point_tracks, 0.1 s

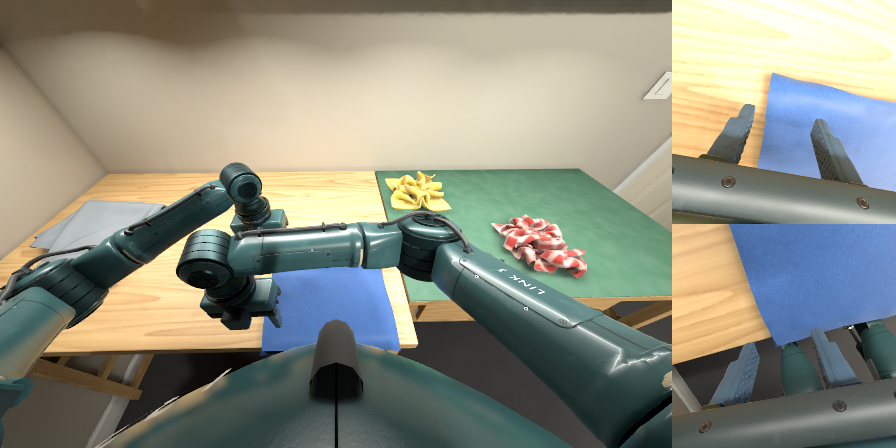R -145 190 446, 10 70 71, 99 -7 -7, 53. L -159 69 572, 9 70 71, 100 -7 -6, 57. Base. Head 0 45. Camera 1316, 0 -71 -71
0: (235.8, 290.2, 0.361)
1: (243.1, 320.7, 0.449)
2: (279.0, 319.3, 0.443)
10: (256.0, 216.0, 0.488)
11: (287.0, 249.5, 0.570)
12: (257.2, 251.4, 0.575)
base: (0.000, 0.000, 0.000)
head: (0.001, 0.787)

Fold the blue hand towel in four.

0: (236.1, 291.0, 0.362)
1: (243.3, 321.3, 0.450)
2: (279.1, 319.9, 0.444)
10: (256.5, 216.6, 0.490)
11: (287.3, 249.9, 0.572)
12: (257.7, 251.8, 0.577)
head: (0.002, 0.786)
